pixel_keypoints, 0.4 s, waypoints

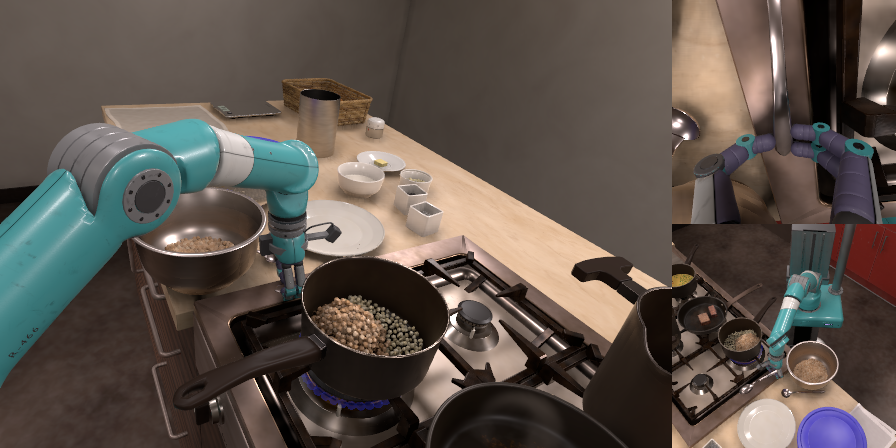R -83 112 741, -6 84 54, 39 52 -76, 13, tips 0 -15 108, 10 13 109, -10 12 108. Camera 1402, 12 -85 -51

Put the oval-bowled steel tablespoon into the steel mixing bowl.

R451506498449588491453599505t500503499i500497499m500498499
